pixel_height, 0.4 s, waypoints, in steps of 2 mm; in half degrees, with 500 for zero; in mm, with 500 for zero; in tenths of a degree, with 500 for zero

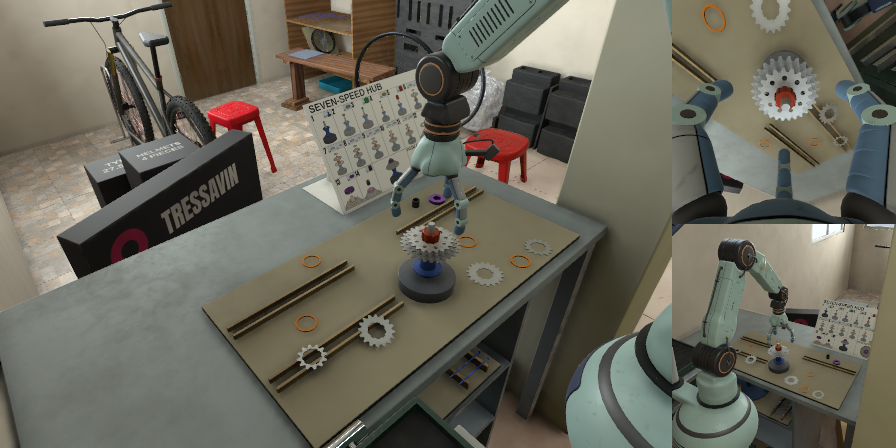R 165 471 698, 0 100 -1, -53 -1 -85, 123, tips 0 -70 147, 60 35 147, -60 35 147. Base. Camera 1490, -3 58 81, 100 4 0

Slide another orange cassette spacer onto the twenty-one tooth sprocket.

R438201513500511500471t500510500i484491500m515491500 B500500500
